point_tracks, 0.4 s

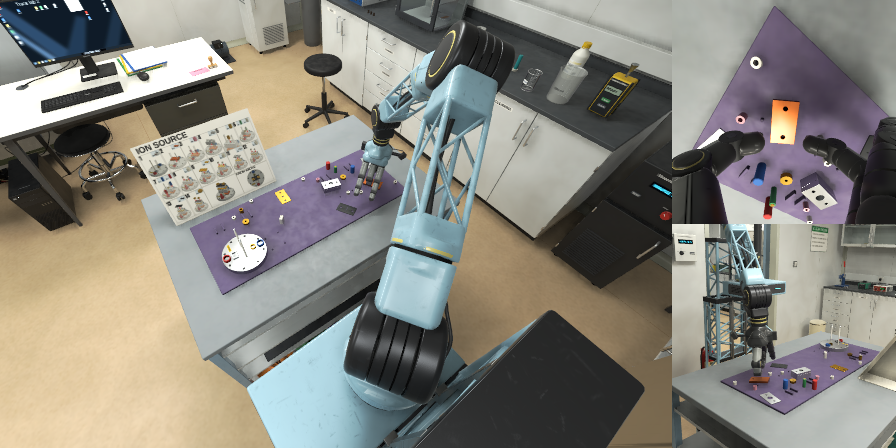R 148 -193 1227, -6 58 81, -35 75 -56, 46, tips 0 -35 158, 30 122 159, 0 33 160, -30 122 159. Base. Camera 913, 0 -61 -80
0: (376.9, 152.3, 1.129)
1: (374.1, 169.9, 1.245)
2: (369.4, 180.6, 1.208)
3: (0.000, -0.035, 0.158)
4: (0.030, 0.122, 0.159)
5: (0.000, 0.033, 0.160)
6: (-0.030, 0.122, 0.159)
base: (0.000, 0.000, 0.000)

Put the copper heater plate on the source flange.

0: (375.7, 160.2, 1.159)
1: (371.9, 176.3, 1.276)
2: (368.0, 187.1, 1.239)
3: (0.000, -0.036, 0.158)
4: (0.030, 0.125, 0.157)
5: (0.000, 0.033, 0.161)
6: (-0.030, 0.126, 0.155)
